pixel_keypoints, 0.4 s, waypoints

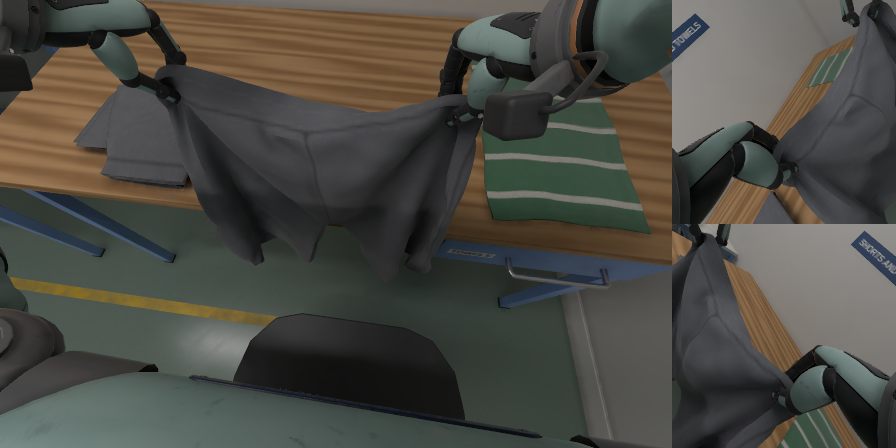R 117 -110 275, 0 33 94, -25 -91 32, 0, tips 13 37 102, 14 50 105, 3 48 104. L -181 -146 299, 8 34 94, -49 83 -26, 0, tips 16 -37 103, 17 -50 105, 3 -45 103. Base. Head 8 55. Camera 1302, -2 -42 -91

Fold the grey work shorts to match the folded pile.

R693132502616345504611327499t503524487i503480491m501492496 L227116503t501476486i499521490m501505497 B500500500
